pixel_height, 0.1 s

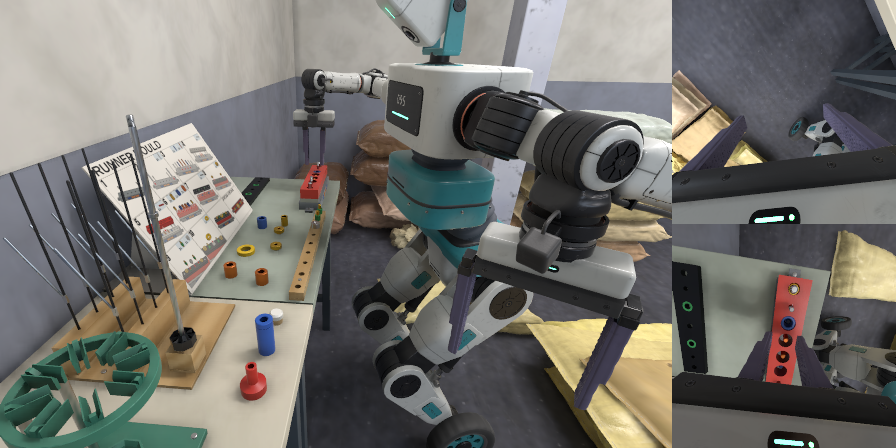R -69 338 1171, -1 100 0, 100 1 -8, 39. L 217 334 301, 0 100 0, -83 0 55, 128. Base. Camera 450, 0 44 90, 100 -1 0

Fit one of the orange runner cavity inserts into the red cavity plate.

R309161123498500500500 L513364116 B500500500
